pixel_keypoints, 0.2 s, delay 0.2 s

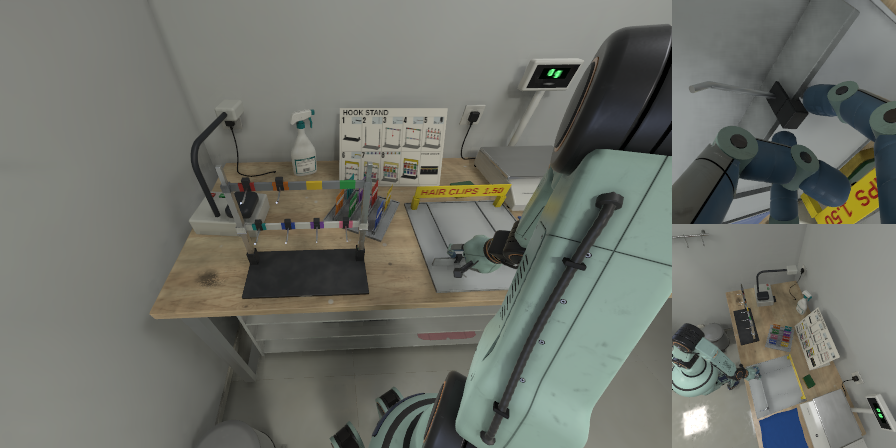R 362 99 714, -3 24 97, -4 -97 24, 33, tips 0 29 103, 19 11 146, -20 11 147. Base. Camera 627, 0 -71 -71

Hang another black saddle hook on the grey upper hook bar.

R648542503624561504622539501t500500500i497498501m503498501 B500500500
